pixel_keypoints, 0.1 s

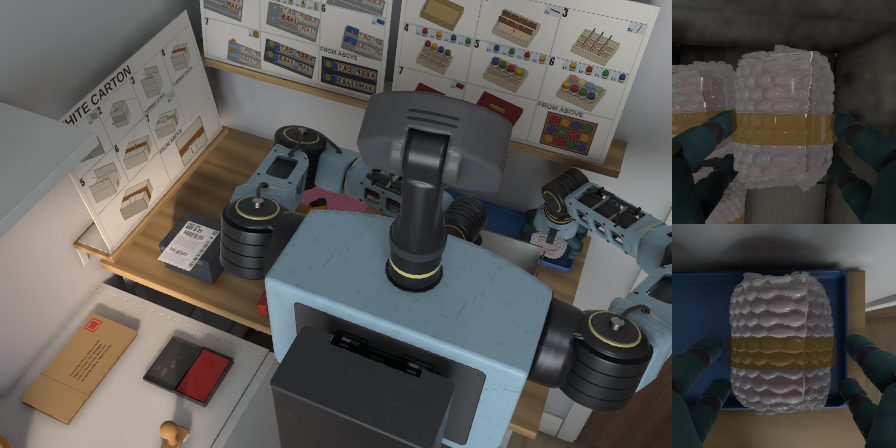R 452 31 1444, 15 41 90, 90 31 -29, 85, tips 19 -51 131, 19 50 132, -19 50 131, -19 -50 131. L 242 168 1241, 18 77 62, -39 63 -67, 60, tips 18 38 130, 19 -39 131, -19 -41 131, -19 39 131. Base. Camera 1993, -1 -68 -74

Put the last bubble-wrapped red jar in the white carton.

R720485500686508501738533499t500500501i500500500m500500500r500499500 L623585520624675523633636514t500466490i500552478m500554477r500448477 B500500500
